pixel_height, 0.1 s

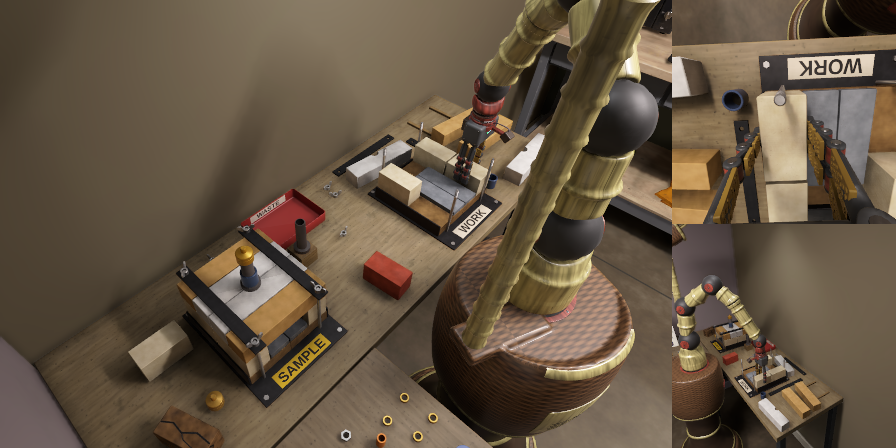R 388 893 1021, 0 100 0, -70 0 -72, 56. Base. Camera 981, 0 74 67, 100 0 0

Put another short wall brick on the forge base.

R467170087500500500515 B500500500
